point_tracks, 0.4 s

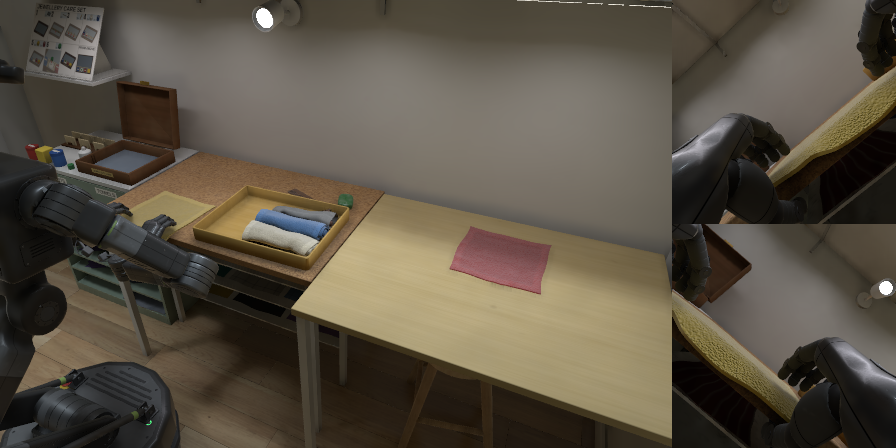R -573 32 1546, 26 8 96, 7 -100 6, 50, tips 15 14 125, 21 79 126, 4 79 125, -13 80 121, -28 82 109. L -734 -5 1609, 41 11 91, -38 92 6, 50, tips 15 -14 124, 21 -79 125, 4 -79 125, -13 -80 121, -28 -82 109. Base. Camera 1602, -1 -84 -54
0: (139.5, 230.4, 1.431)
1: (162.5, 243.2, 1.544)
2: (164.4, 222.2, 1.548)
3: (0.015, 0.014, 0.125)
4: (0.021, 0.079, 0.126)
5: (0.004, 0.079, 0.125)
6: (-0.013, 0.080, 0.121)
7: (-0.028, 0.082, 0.109)
10: (93.2, 217.1, 1.500)
11: (120.1, 230.7, 1.611)
12: (127.3, 212.2, 1.607)
13: (0.015, -0.014, 0.124)
14: (0.021, -0.079, 0.125)
15: (0.004, -0.079, 0.125)
16: (-0.013, -0.080, 0.121)
17: (-0.028, -0.082, 0.109)
base: (0.000, 0.000, 0.000)

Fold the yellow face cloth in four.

0: (138.1, 228.9, 1.425)
1: (161.3, 241.8, 1.538)
2: (163.2, 220.8, 1.542)
10: (91.7, 215.6, 1.493)
11: (118.7, 229.3, 1.604)
12: (125.9, 210.8, 1.600)
16: (-0.013, -0.079, 0.121)
17: (-0.027, -0.082, 0.109)
